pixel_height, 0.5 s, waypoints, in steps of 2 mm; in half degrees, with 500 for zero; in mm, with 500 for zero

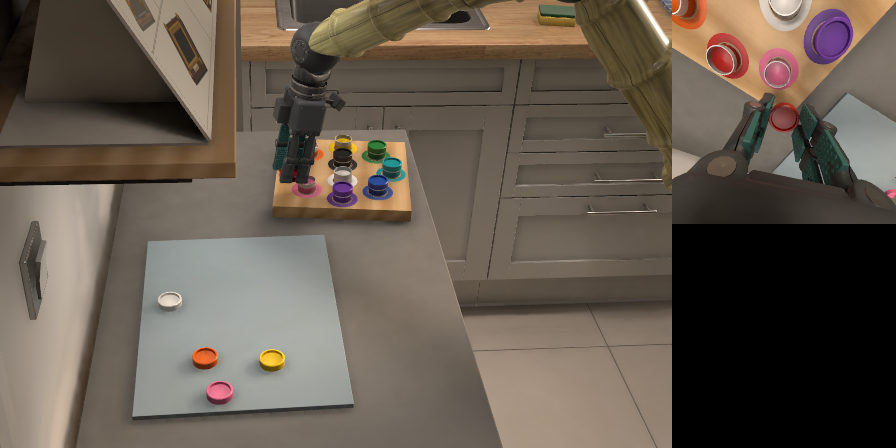R -52 880 1466, -17 98 -6, 32 0 -95, 35. Camera 1833, 2 56 83, 100 -3 0

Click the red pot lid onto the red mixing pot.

R298144475499500505465
